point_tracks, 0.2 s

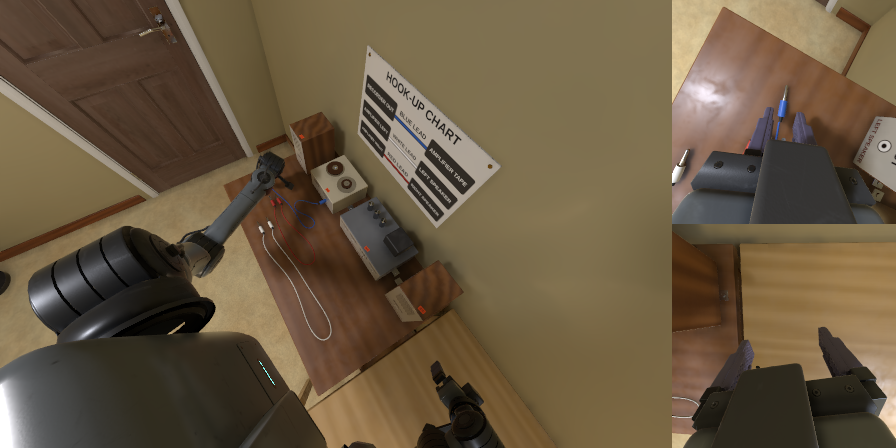R 310 429 602, 26 18 95, 66 68 -31, 94. L -290 -188 957, -36 7 93, 67 -68 30, 30. Base. Head 49 66. Camera 866, 0 -41 -91
0: (463.3, 410.3, 0.488)
1: (433.5, 364.2, 0.619)
2: (468.4, 402.4, 0.584)
10: (269.4, 170.9, 0.845)
11: (271.5, 175.3, 0.965)
12: (262.6, 182.6, 0.950)
base: (0.000, 0.000, 0.000)
head: (0.852, 1.149)

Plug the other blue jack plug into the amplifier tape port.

10: (269.5, 171.1, 0.846)
11: (271.6, 175.4, 0.966)
12: (262.7, 182.7, 0.951)
head: (0.850, 1.149)
